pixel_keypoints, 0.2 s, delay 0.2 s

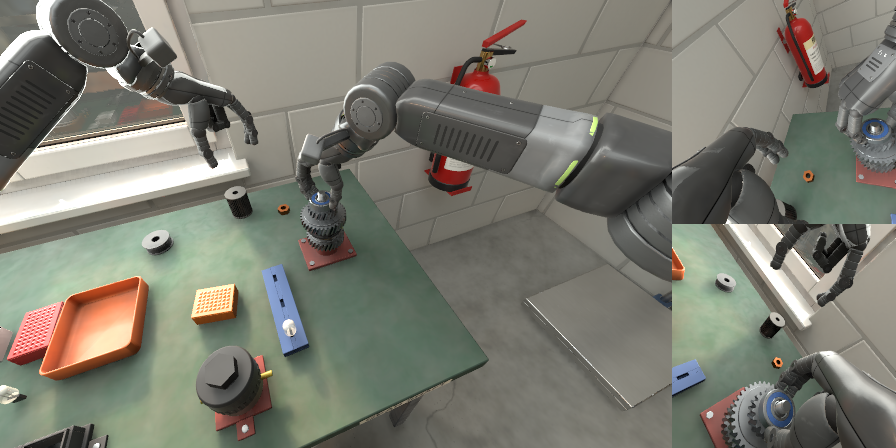R -26 -51 512, 4 70 71, -74 -46 49, 38, tips 15 20 124, 25 73 126, 7 73 125, -10 43 56, -22 42 51. L -187 -136 490, 16 74 65, -54 62 -58, 75, tips 15 -2 124, 24 -92 126, 7 -91 125, -10 -41 66, -22 -39 60. Base. Head 10 32. Camera 477, -4 -70 -71

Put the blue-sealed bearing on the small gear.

R480371502498469498474449504t500499500i500501500m500501500r500500500l500500500 L364277501374406497415368503t500500500l500500500 B500500500
